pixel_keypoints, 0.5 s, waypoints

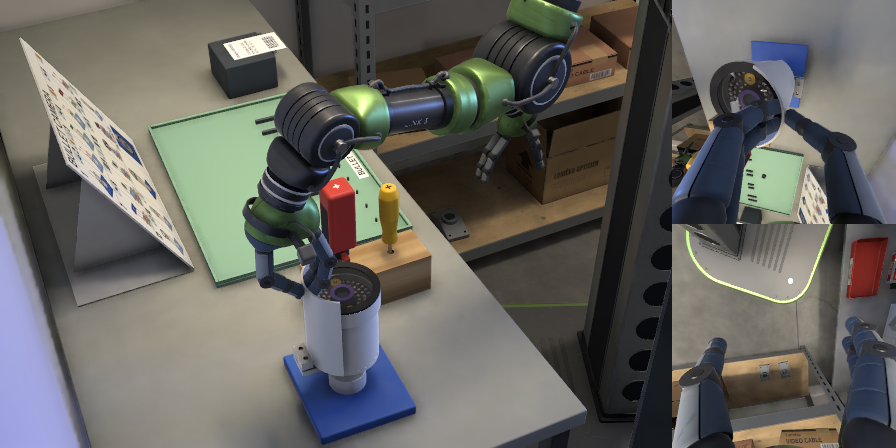R 383 -120 2090, -2 86 51, -92 19 -35, 126, tips 0 -75 146, 12 74 147, -12 74 147. L -42 78 1210, 20 73 66, -92 38 -14, 0, tips 0 7 144, 12 -7 146, -12 -8 145. Base. Camera 1902, -4 -77 -63

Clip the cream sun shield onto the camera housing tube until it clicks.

R679342500701409500644425500i500500500m500500500 L446501510460607510475598510t500474485i500527484m500525485 B500499500
